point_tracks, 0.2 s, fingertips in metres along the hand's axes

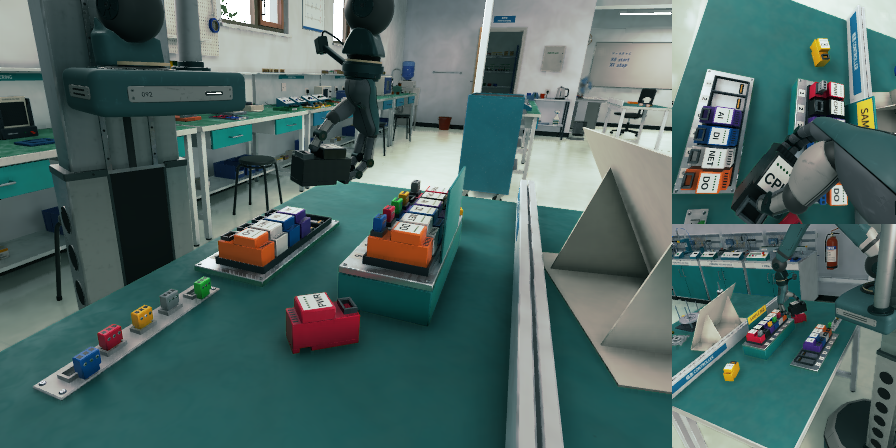R -6 -112 724, -58 81 -3, 62 46 63, 69, tips 15 5 124, 21 89 125, 4 90 125. Base. Camera 1128, 3 -94 -34
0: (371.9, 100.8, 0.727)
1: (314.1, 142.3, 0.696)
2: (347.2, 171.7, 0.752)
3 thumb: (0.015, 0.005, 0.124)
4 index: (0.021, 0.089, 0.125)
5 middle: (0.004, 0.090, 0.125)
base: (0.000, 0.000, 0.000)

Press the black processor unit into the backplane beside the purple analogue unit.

0: (365.0, 100.4, 0.761)
1: (305.8, 138.0, 0.761)
2: (335.3, 163.9, 0.792)
3 thumb: (0.017, 0.034, 0.122)
4 index: (0.021, 0.069, 0.124)
5 middle: (0.005, 0.079, 0.124)
